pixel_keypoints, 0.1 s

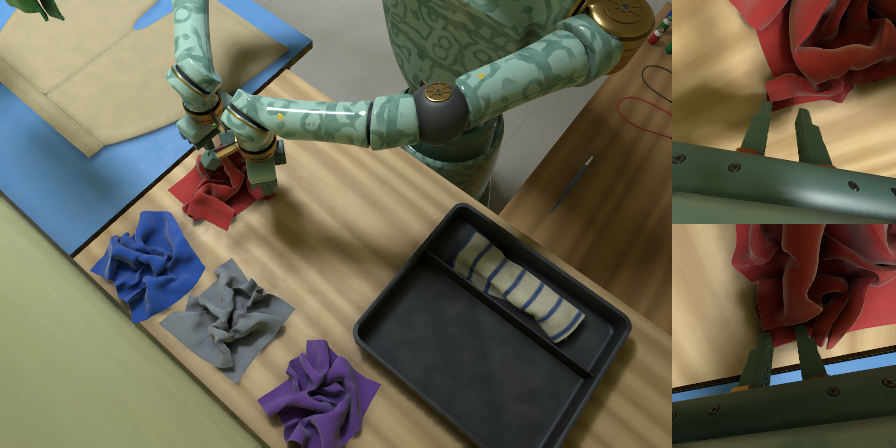R -240 -157 1071, 0 42 91, -65 69 -32, 26. L -136 -83 1014, 0 41 91, -17 -90 40, 27. Base. Camera 933, 1 -41 -91

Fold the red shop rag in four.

R370330500 L423385500427420499434451500 B500500500
